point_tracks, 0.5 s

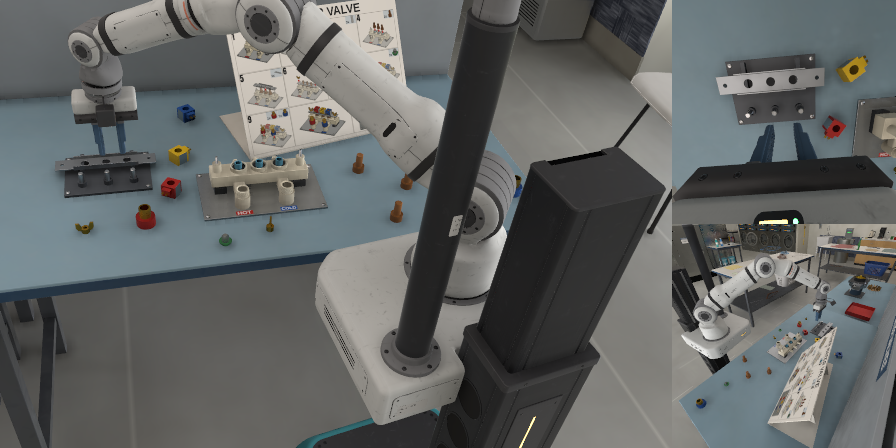R -435 -150 1336, -9 73 68, 96 -11 25, 27. Base. Camera 893, 9 -75 -65
0: (102.5, 92.8, 1.255)
1: (98.3, 146.9, 1.330)
2: (123.4, 144.9, 1.342)
base: (0.000, 0.000, 0.000)

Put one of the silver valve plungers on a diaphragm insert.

0: (66.4, 107.2, 1.270)
1: (63.9, 161.0, 1.342)
2: (89.1, 159.0, 1.354)
